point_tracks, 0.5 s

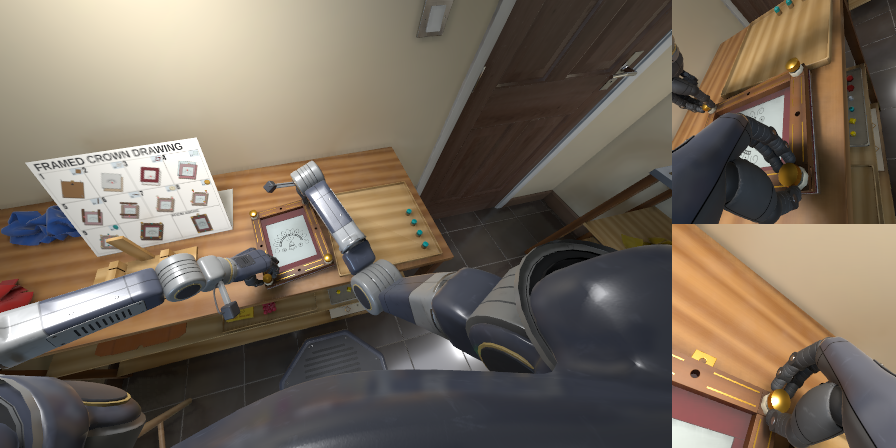R -109 -93 785, -1 53 85, -21 -83 52, 17, tips 15 30 124, 24 62 125, 6 63 125, -10 42 56, -22 42 51. L -197 152 630, 0 54 84, -72 59 -37, 21, tips 14 -30 124, 23 -67 126, 6 -65 124, -10 -43 56, -22 -42 51. Base. Head -13 57. Camera 1467, 0 -54 -84
0: (299.7, 171.5, 0.683)
1: (304.6, 200.6, 0.775)
2: (303.1, 192.4, 0.794)
3: (0.015, 0.030, 0.124)
4: (0.024, 0.062, 0.125)
5: (0.006, 0.063, 0.125)
6: (-0.010, 0.042, 0.056)
7: (-0.022, 0.042, 0.051)
10: (251.6, 260.1, 0.528)
11: (258.9, 282.1, 0.622)
12: (271.1, 272.1, 0.637)
13: (0.014, -0.030, 0.124)
14: (0.023, -0.067, 0.126)
15: (0.006, -0.065, 0.124)
16: (-0.010, -0.043, 0.056)
17: (-0.022, -0.042, 0.051)
base: (0.000, 0.000, 0.000)
head: (-0.227, 1.000)

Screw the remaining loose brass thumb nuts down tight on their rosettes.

0: (299.2, 171.2, 0.682)
1: (303.4, 198.8, 0.777)
2: (303.7, 193.8, 0.789)
3: (0.018, 0.041, 0.121)
4: (0.023, 0.057, 0.123)
5: (0.006, 0.058, 0.123)
6: (-0.011, 0.042, 0.056)
7: (-0.021, 0.042, 0.051)
10: (251.3, 260.2, 0.528)
11: (259.7, 283.0, 0.621)
12: (270.1, 271.4, 0.639)
15: (0.006, -0.065, 0.125)
16: (-0.010, -0.043, 0.055)
17: (-0.021, -0.041, 0.051)
head: (-0.225, 0.999)
